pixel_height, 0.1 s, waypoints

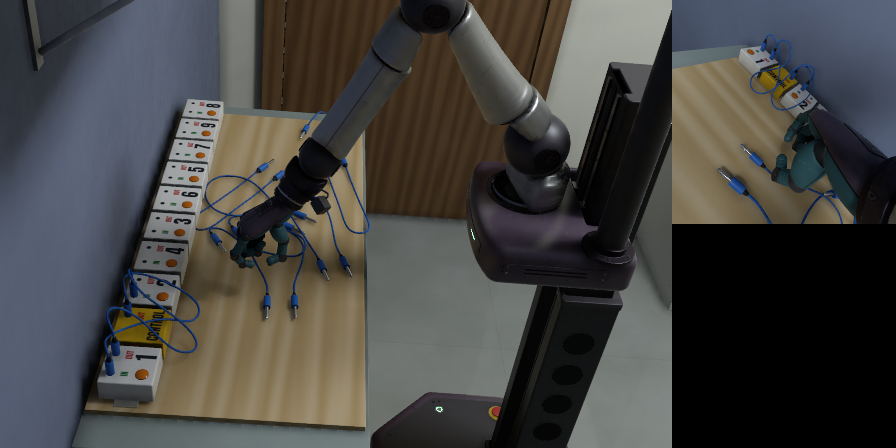R -64 1018 1168, 3 99 -12, -96 0 -30, 11, tips 17 28 106, 17 65 108, 6 43 74, -10 40 66, -21 39 60. Base. Camera 1111, 5 61 79, 100 -7 0

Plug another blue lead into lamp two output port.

R264267089493509498501t501500500i500500500m500500500r500501500l501500500 B500500500
